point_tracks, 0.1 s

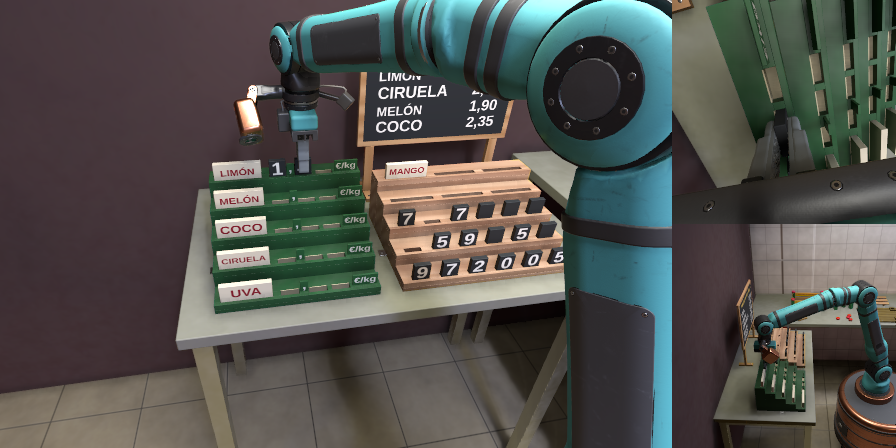R -66 -120 870, -1 82 57, 18 56 -81, 12. Camera 526, 2 -82 -57
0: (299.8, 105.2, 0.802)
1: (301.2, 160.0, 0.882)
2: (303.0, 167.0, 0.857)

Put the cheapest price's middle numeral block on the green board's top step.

0: (300.0, 105.4, 0.802)
1: (300.9, 158.6, 0.889)
2: (303.6, 168.8, 0.852)
